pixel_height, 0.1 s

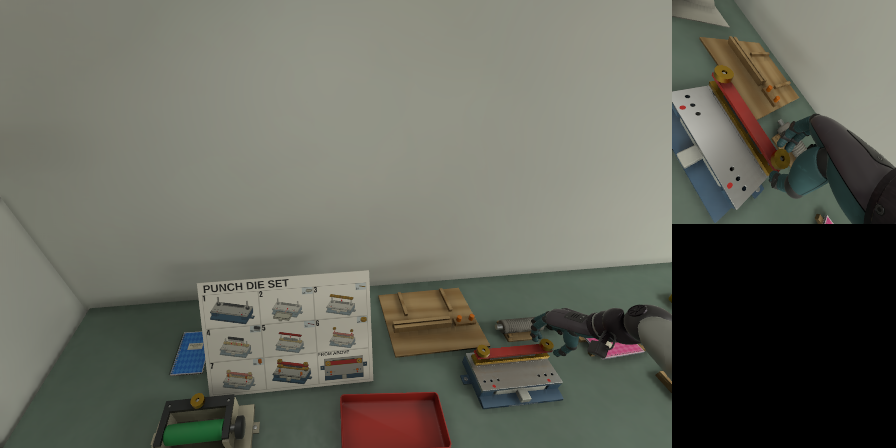R 541 743 463, 1 100 0, -52 1 86, 36, tips 15 21 124, 24 72 125, 6 73 126, -10 41 62, -22 40 56. Base. Camera 846, 0 61 79, 100 0 0

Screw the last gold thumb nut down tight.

R546343103500440501501t500500500i500500500m500500500r500500503l500500502 B500500500
